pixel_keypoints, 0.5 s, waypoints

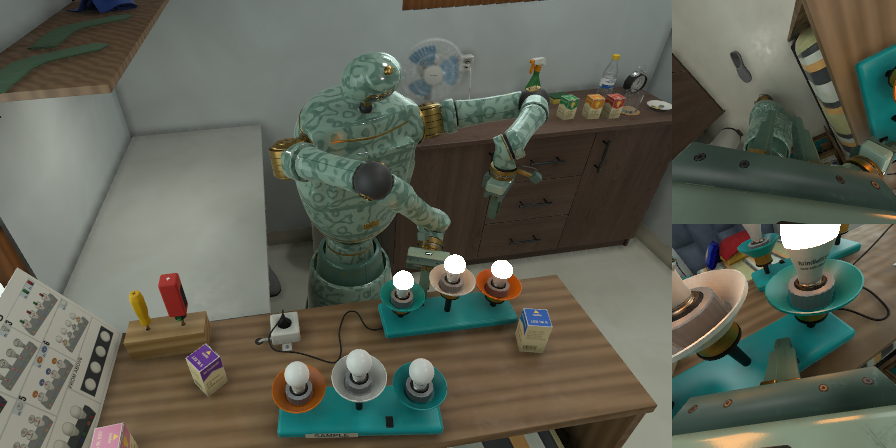R 230 186 1206, -22 90 -38, -96 -14 23, 0. L 453 -36 1313, 2 79 61, -56 51 -65, 24. Base. Camera 949, -3 -79 -61

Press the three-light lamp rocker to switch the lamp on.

R595516510595579509581575512 L664427500652487498659473503 B500500500
